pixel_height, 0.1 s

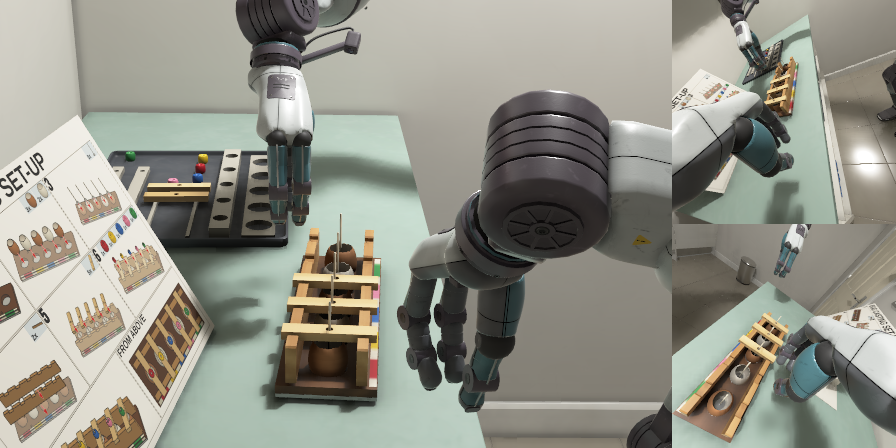R -52 423 1090, -1 100 -3, 1 -3 -100, 25, tips 21 35 153, 34 81 155, 9 81 155. L 110 417 678, 0 100 0, 40 0 -91, 20, tips 21 -38 153, 30 -78 155, 6 -78 154. Base. Camera 559, 1 38 92, 100 -2 0

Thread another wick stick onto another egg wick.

R263198127501500500499t500500500i500500500m500500500 L458375141500500500501t500500500i500500500m500500500 B500500500
